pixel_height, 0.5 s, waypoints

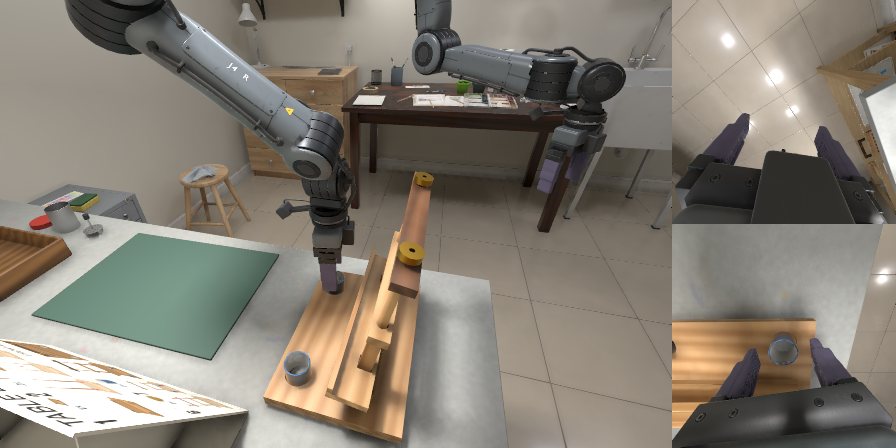R -25 446 495, 0 100 0, 12 0 99, 70. L 488 345 659, 0 100 0, -87 0 -49, 94. Base. Camera 513, -2 56 83, 100 4 0

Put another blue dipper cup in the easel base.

R305244123501500500500 L559179170 B500500500
